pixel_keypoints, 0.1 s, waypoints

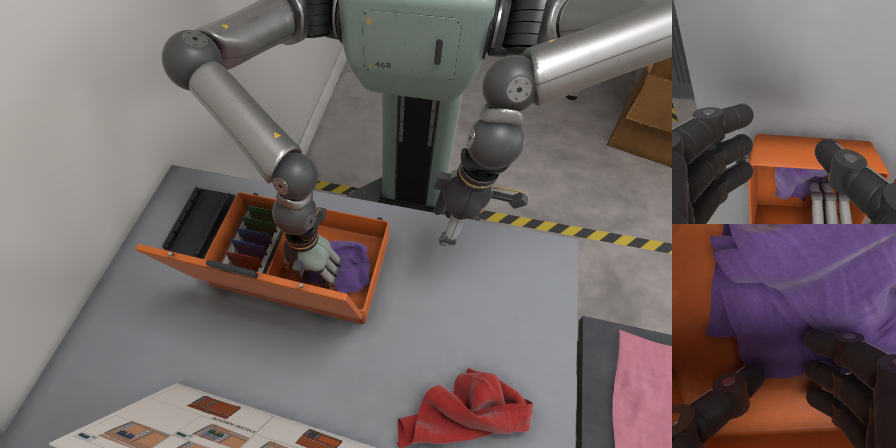R -46 112 982, 11 56 82, 96 15 -23, 27, tips 0 -23 144, 23 23 146, 0 22 146, -23 23 146. L 208 1 850, -8 51 86, -29 81 -51, 44, tips 0 31 145, 23 -30 146, 0 -30 146, -23 -29 146. Base. Camera 896, -9 -55 -83

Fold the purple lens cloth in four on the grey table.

R469533502470574500485578504t500510497i500493499m500495499r500495499 L630444500607523498613477501t500501500i500500500m500500500r500500500 B500501500
